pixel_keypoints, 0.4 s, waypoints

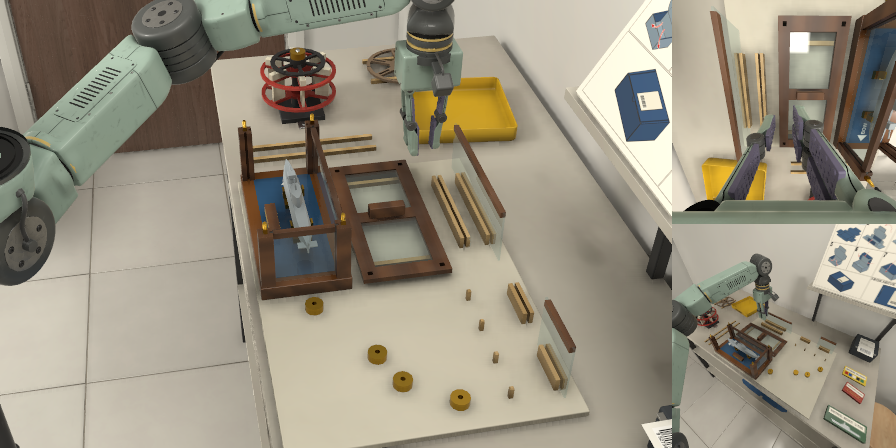R 128 -129 1340, 0 79 62, -98 11 -14, 22. Base. Camera 891, 0 -78 -62

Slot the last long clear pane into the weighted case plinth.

R642272517650374517623380517
